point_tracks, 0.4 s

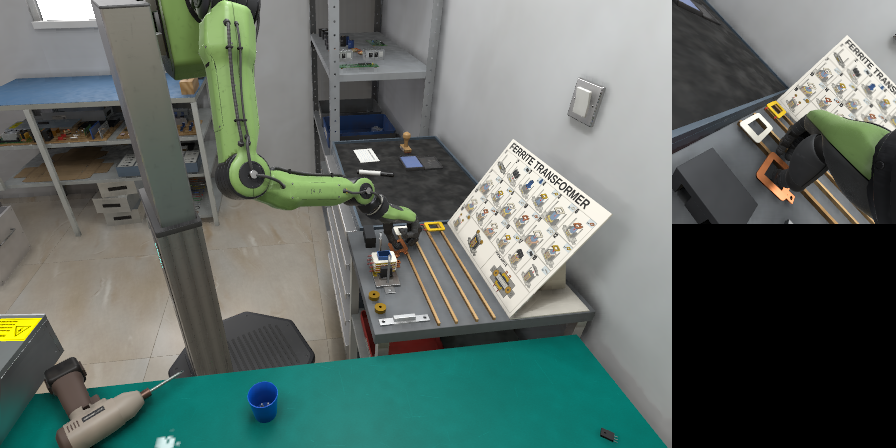R 179 49 1124, 20 85 48, 93 -33 19, 22, tips 15 29 124, 24 65 126, 6 66 125, -10 40 66. Base. Camera 1519, -1 -84 -54
0: (396.0, 202.1, 1.066)
1: (394.8, 243.8, 1.120)
2: (408.6, 238.6, 1.128)
3: (0.015, 0.029, 0.124)
4: (0.024, 0.065, 0.126)
5: (0.006, 0.066, 0.125)
6: (-0.010, 0.040, 0.066)
base: (0.000, 0.000, 0.000)

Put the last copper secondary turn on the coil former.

0: (397.3, 202.8, 1.062)
1: (395.2, 244.2, 1.119)
2: (409.5, 239.2, 1.126)
3: (0.015, 0.028, 0.124)
4: (0.023, 0.066, 0.125)
6: (-0.010, 0.040, 0.067)
